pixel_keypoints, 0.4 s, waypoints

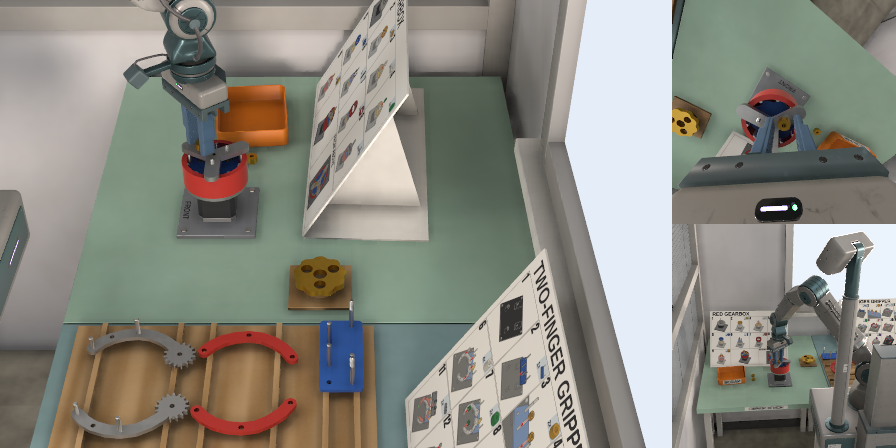R -203 -124 1672, 1 77 64, -61 -51 61, 28. Base. Camera 1104, 0 -77 -64

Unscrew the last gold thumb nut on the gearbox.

R357273500370382503359368497 B500500500
